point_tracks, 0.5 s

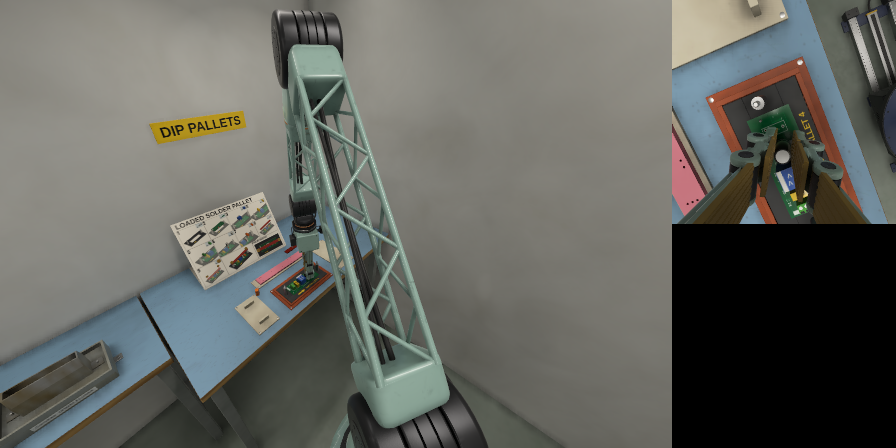R -118 208 1035, 0 83 56, 32 53 -79, 19. Base. Camera 803, 0 -83 -56
0: (305.9, 249.7, 0.968)
1: (306.9, 267.7, 1.050)
2: (308.9, 273.8, 1.020)
base: (0.000, 0.000, 0.000)

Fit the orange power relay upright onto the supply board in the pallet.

0: (305.9, 249.2, 0.966)
1: (306.5, 266.1, 1.055)
2: (309.3, 274.6, 1.013)
